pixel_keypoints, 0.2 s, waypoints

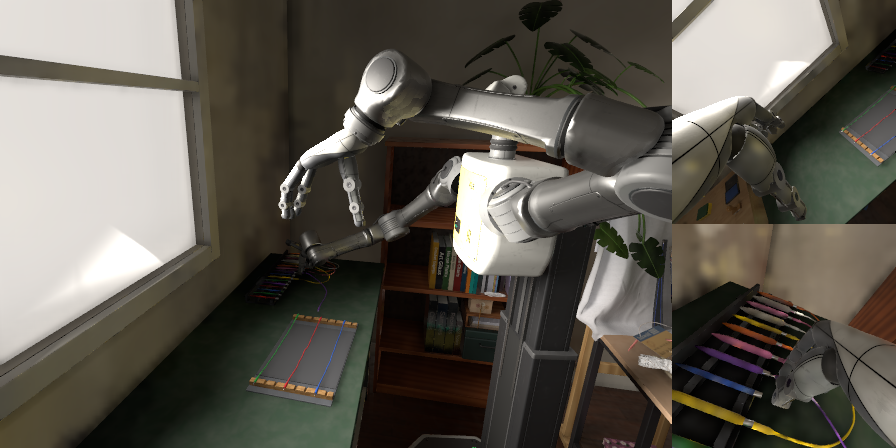R -154 215 1693, -31 89 34, 23 -27 93, 0, tips 18 43 123, 19 58 124, 7 49 68, -11 47 61. L -16 -18 650, -2 96 28, 93 12 -35, 104, tips 9 10 133, 25 -112 135, 6 -113 135, -11 -113 131. Base. Camera 718, 2 -96 -29

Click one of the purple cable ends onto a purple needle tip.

R473536500465573500466570500t501516492i503485491m500500500r500500500 L491375501524489500458477500 B500500500
